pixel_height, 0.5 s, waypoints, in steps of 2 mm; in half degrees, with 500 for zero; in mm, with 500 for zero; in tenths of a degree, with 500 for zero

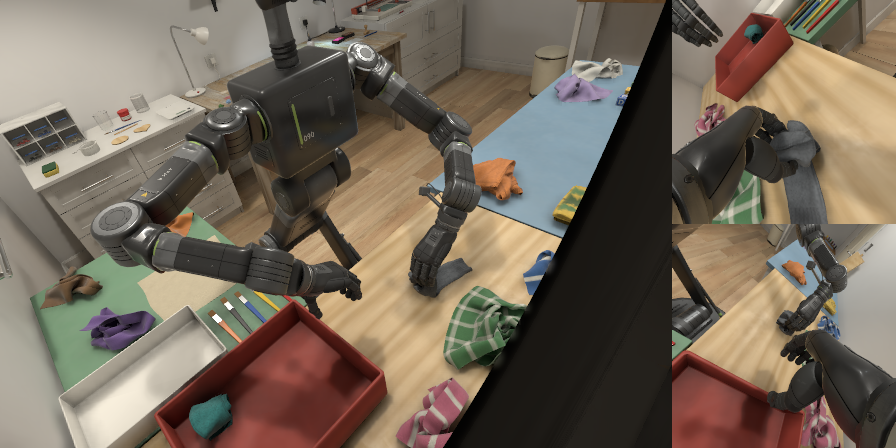R -119 639 513, 0 100 -1, 73 0 68, 60, tips 15 9 124, 21 84 125, 4 84 125, -13 85 122, -28 87 109. L 109 774 686, 3 100 2, 81 -3 59, 39, tips 15 -20 125, 21 -74 126, 4 -74 126, -13 -74 122, -27 -77 109. Base. Camera 1619, -11 64 76, 99 17 0

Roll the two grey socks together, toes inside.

R331300490500500500501t500500500i500501500m500500500r500500500l500500500 L427269424520500471505t500503500i500498500m500498500r500497500l500498500 B500500500
